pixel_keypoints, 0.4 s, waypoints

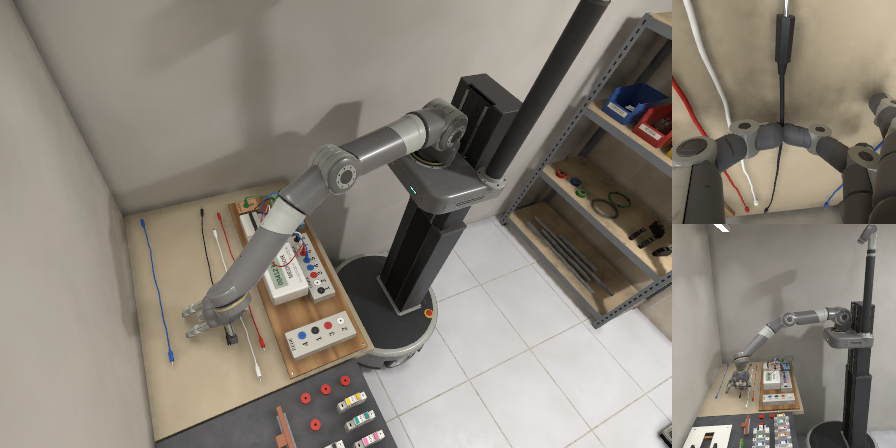R -352 276 1122, -35 37 86, -88 18 -43, 0, tips 0 -12 159, 30 94 177, 0 7 162, -30 94 177. Base. Camera 1952, 11 -64 -76

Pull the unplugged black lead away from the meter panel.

R388623503389632505379636501t500510494i500500500m500483489r500500500 B500500500
